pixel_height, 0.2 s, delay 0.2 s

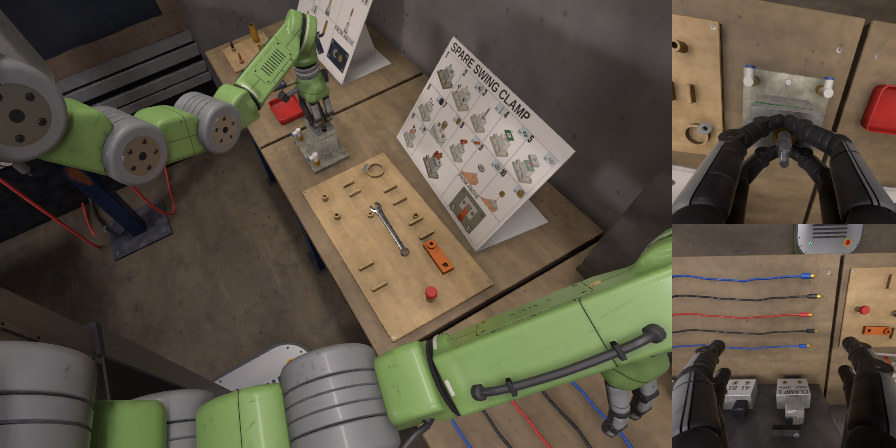R 233 548 118, 0 100 0, -46 0 89, 126, tips 18 -74 147, 18 74 147, -18 74 147, -18 -74 147. L -146 718 813, 0 100 0, -56 0 83, 0, tips 19 6 146, 18 -6 146, -18 -6 145, -18 7 146. Base. Camera 817, -11 83 54, 99 14 0

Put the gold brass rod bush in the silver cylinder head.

R573362270500500500500 L318119099500500500526t500514501i500484501m500484502r500514501 B500500500
